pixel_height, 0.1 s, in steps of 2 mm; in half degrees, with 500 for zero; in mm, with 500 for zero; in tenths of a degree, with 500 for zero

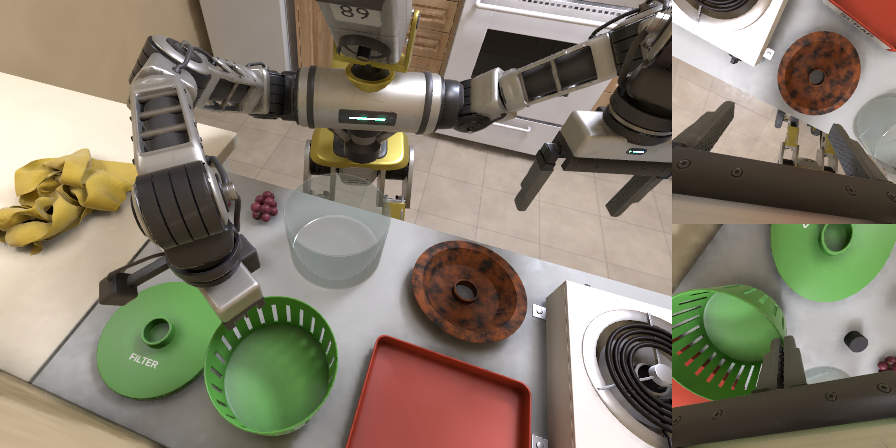R -123 429 189, -1 100 0, -66 -1 75, 3. L 311 336 299, 0 100 0, -100 0 6, 110. Base. Camera 1415, 2 79 61, 100 -2 0

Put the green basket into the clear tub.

R229288514500498500499 L569201540
